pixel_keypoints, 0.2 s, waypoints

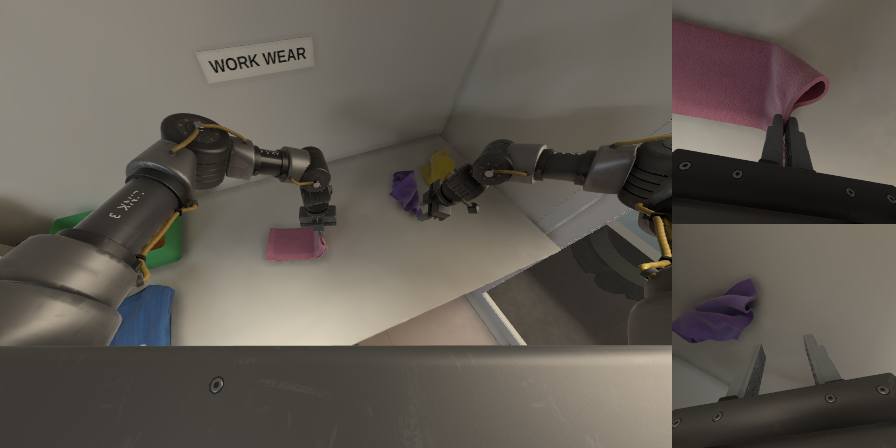R 292 -44 757, -18 29 94, -20 93 -32, 47. L -54 29 771, 1 56 83, 100 -3 1, 5. Base. Head 0 56. Camera 747, 0 -56 -83

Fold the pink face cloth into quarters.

R607458500 L467475475475507477471507478 B500500500
